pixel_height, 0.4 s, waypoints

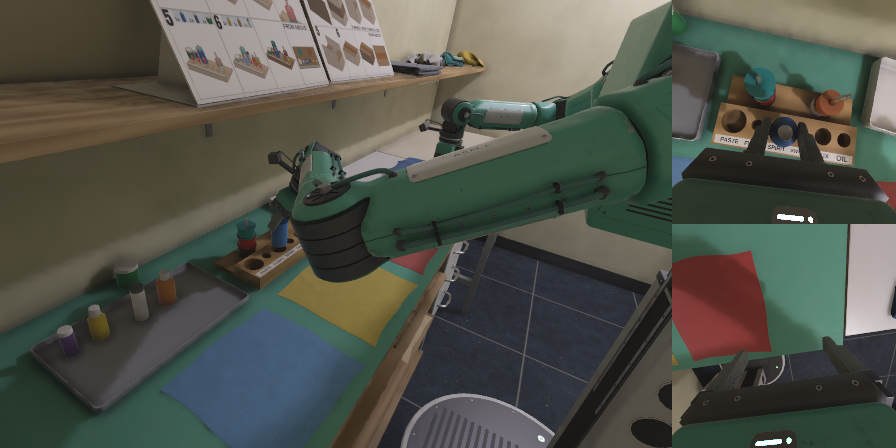R 369 384 1067, 0 100 0, 50 0 87, 110. L -97 436 788, -43 87 25, 50 0 87, 38. Base. Camera 546, 5 48 88, 99 -10 0

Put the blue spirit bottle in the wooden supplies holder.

R439178162500500500500 L278221108500500500494 B500500500
